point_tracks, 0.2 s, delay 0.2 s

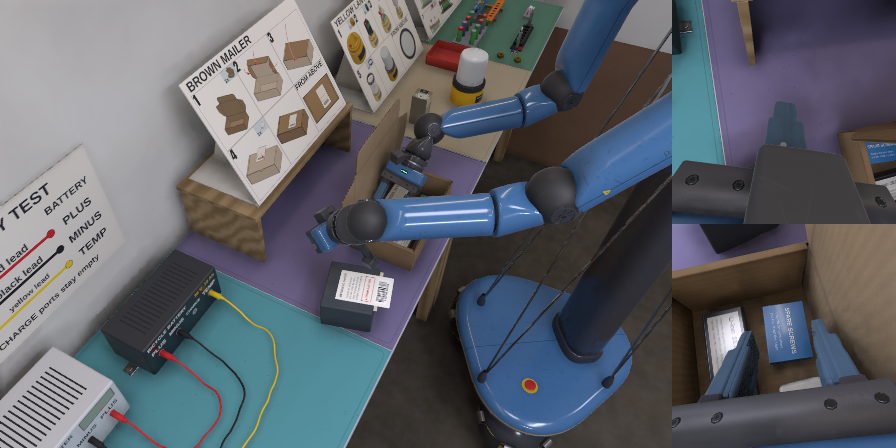R 120 -29 1298, -45 87 17, -83 -48 29, 53. L -47 23 1133, -46 13 88, 73 -51 45, 0. Base. Camera 1012, 1 -66 -75
0: (408.0, 166.9, 1.278)
1: (397.4, 218.2, 1.288)
2: (371.7, 203.7, 1.309)
10: (339.1, 227.3, 1.027)
11: (316.5, 231.6, 1.137)
12: (309.4, 236.5, 1.128)
base: (0.000, 0.000, 0.000)

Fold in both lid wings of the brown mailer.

0: (429.6, 139.4, 1.254)
1: (409.3, 187.0, 1.278)
2: (397.3, 179.9, 1.282)
10: (339.3, 227.2, 1.027)
11: (316.7, 231.5, 1.137)
12: (309.6, 236.4, 1.128)
